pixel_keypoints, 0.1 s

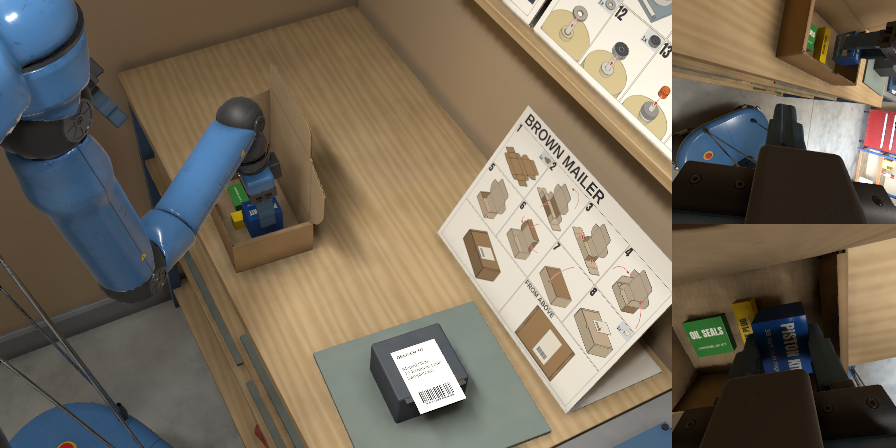R -134 -27 1588, 9 63 77, 38 69 -61, 47. L -408 -197 1644, 67 67 32, 32 13 -94, 0. Base. Camera 1255, 1 -66 -75

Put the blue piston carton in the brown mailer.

R416428514421475512432510515 L234272500283342498283341501 B500500500
